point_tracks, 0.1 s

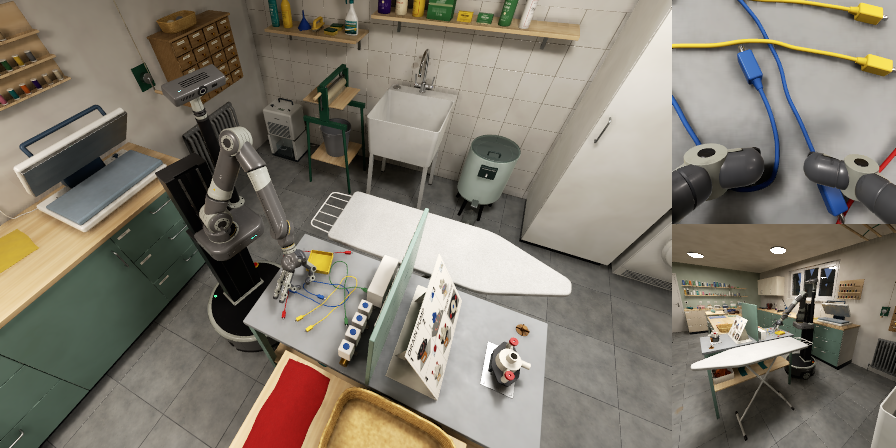R -144 275 1390, 30 91 28, -77 41 -50, 27, tips 0 -26 158, 30 124 158, 0 24 160, -30 125 157. Base. Camera 2134, -4 -66 -75
0: (293.4, 261.2, 1.356)
1: (306.8, 282.3, 1.401)
2: (298.3, 287.6, 1.378)
3: (0.000, -0.026, 0.158)
4: (0.030, 0.124, 0.158)
5: (0.000, 0.024, 0.160)
6: (-0.030, 0.125, 0.157)
base: (0.000, 0.000, 0.000)

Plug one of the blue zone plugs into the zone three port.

0: (294.5, 259.8, 1.337)
1: (308.3, 281.0, 1.382)
2: (299.8, 286.4, 1.359)
3: (0.000, -0.026, 0.159)
